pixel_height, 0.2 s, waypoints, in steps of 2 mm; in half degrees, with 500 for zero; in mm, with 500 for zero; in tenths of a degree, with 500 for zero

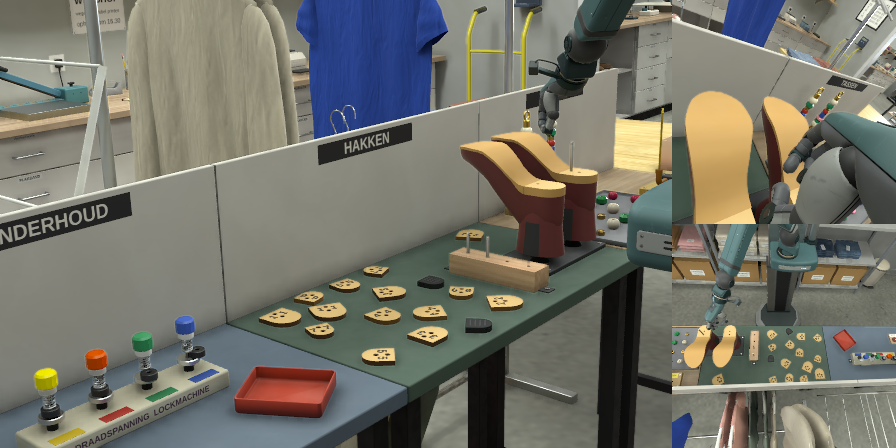R 412 362 1872, -20 98 6, 6 -5 100, 5, tips 18 33 104, 18 63 104, 6 43 71. Base. Camera 1440, -1 28 96, 100 4 0

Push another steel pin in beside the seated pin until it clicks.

R521144531500497507510t500494502i499506503m500500503 B500500500
